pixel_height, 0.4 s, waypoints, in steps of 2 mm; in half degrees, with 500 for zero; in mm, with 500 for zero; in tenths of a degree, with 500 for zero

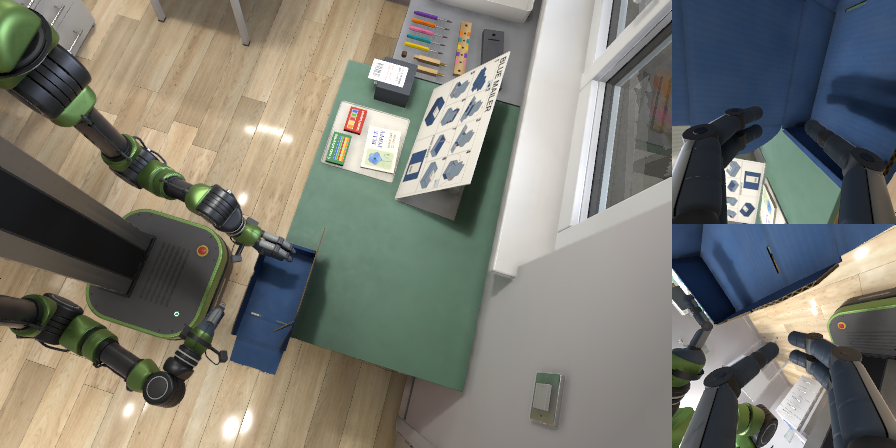R -273 1170 105, 21 70 68, -53 67 -53, 10, tips 0 -14 146, 12 13 147, -12 13 147. L -101 1121 246, 80 47 -38, -48 87 7, 46, tips 0 32 145, 12 -31 147, -12 -31 146. Base. Camera 1995, 3 96 29, 100 -3 0

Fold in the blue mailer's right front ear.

R218310412t500500500i500500500m500500500 L287267432434425553499t500500500m500500500 B500500500
